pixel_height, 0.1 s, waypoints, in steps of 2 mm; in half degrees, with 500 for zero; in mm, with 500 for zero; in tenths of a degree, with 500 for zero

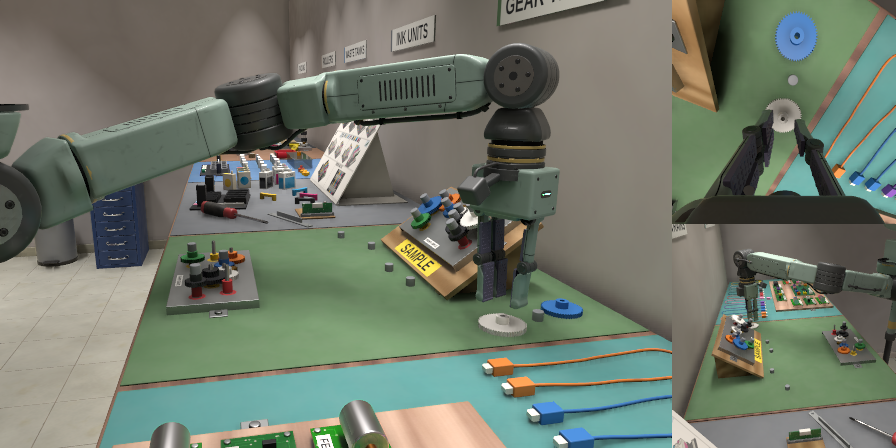R 203 228 622, -1 100 -1, 60 0 -80, 27. Base. Camera 1102, 0 23 97, 100 0 0

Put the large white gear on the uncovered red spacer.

R504296431499498500500 B500500500
